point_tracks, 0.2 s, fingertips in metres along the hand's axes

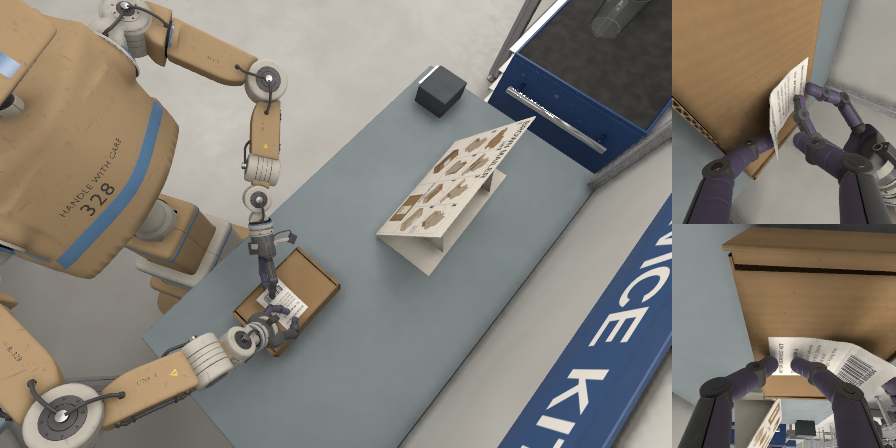R -115 232 936, 35 -4 93, -74 -63 25, 12, tips 0 -14 146, 0 14 147. L -167 170 942, 10 98 17, 45 11 -89, 17, tips 0 17 146, 0 -16 146. Base. Camera 1049, -1 -36 -93
0: (263.4, 330.3, 0.824)
1: (293.4, 320.0, 0.932)
2: (284.5, 311.2, 0.940)
3 thumb: (0.000, -0.014, 0.146)
4 index: (0.000, 0.014, 0.147)
10: (262.4, 244.0, 0.922)
11: (270.8, 292.1, 0.926)
12: (266.6, 288.2, 0.959)
13 thumb: (0.000, 0.017, 0.146)
14 index: (0.000, -0.016, 0.146)
base: (0.000, 0.000, 0.000)

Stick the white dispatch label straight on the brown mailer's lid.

0: (264.0, 330.2, 0.830)
1: (294.3, 321.0, 0.938)
2: (283.2, 310.2, 0.948)
3 thumb: (0.000, -0.021, 0.148)
4 index: (0.000, 0.015, 0.147)
10: (261.3, 242.8, 0.920)
11: (269.7, 291.0, 0.924)
12: (265.5, 287.2, 0.957)
13 thumb: (0.000, 0.017, 0.145)
14 index: (0.000, -0.016, 0.147)
